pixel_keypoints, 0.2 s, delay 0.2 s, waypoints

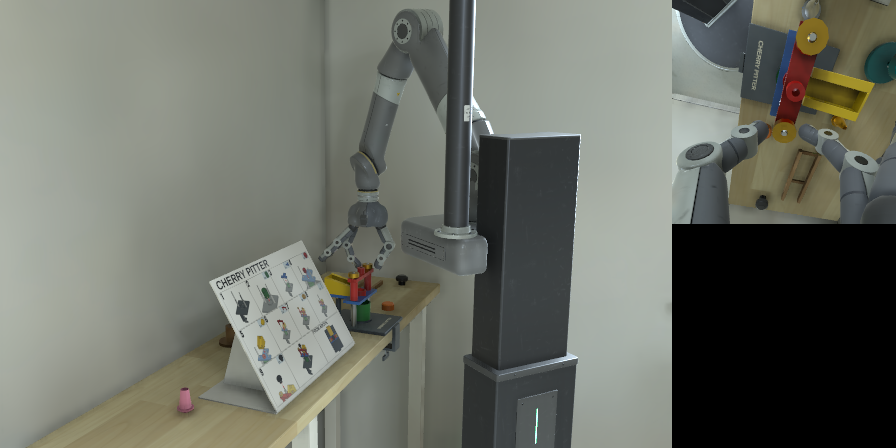R 90 106 1962, 1 98 19, -98 -4 21, 36, tips 0 -31 176, 30 124 157, 0 28 178, -30 123 159. Base. Camera 654, 0 -98 -19

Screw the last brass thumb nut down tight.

R531492500538554500523553500t500509500i500499501m500490500r500503497 B500500500
